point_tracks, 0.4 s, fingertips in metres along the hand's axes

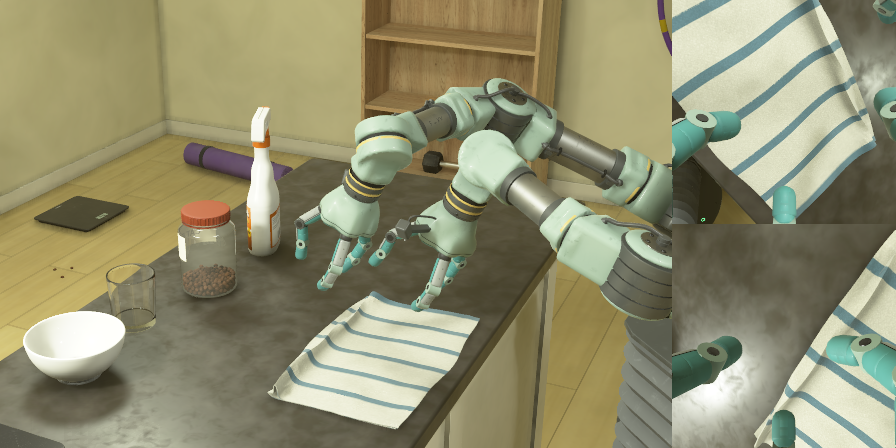R -19 66 1639, -37 77 52, 82 54 -21, 65, tips 0 -40 147, 36 20 147, -35 20 146. L 122 93 1573, -38 76 52, -81 -55 21, 88, tips 0 73 147, 36 -20 147, -36 -20 147. Camera 833, 0 -92 -39
0: (352.0, 205.8, 1.577)
1: (301.0, 250.4, 1.648)
2: (345.1, 279.9, 1.630)
3 thumb: (0.000, -0.040, 0.147)
4 index: (0.036, 0.020, 0.147)
5 middle: (-0.035, 0.020, 0.146)
10: (450.4, 223.7, 1.511)
11: (386.3, 264.6, 1.585)
12: (445.5, 304.5, 1.562)
13 thumb: (0.000, 0.073, 0.147)
14 index: (0.036, -0.020, 0.147)
15 middle: (-0.036, -0.020, 0.147)

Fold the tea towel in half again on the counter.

0: (347.7, 247.3, 1.597)
1: (297.1, 289.2, 1.668)
2: (340.5, 319.0, 1.651)
4 index: (0.035, 0.020, 0.147)
5 middle: (-0.036, 0.020, 0.146)
10: (441.4, 266.1, 1.535)
11: (377.3, 303.5, 1.609)
12: (438.5, 344.9, 1.586)
13 thumb: (0.000, 0.081, 0.146)
15 middle: (-0.036, -0.021, 0.147)
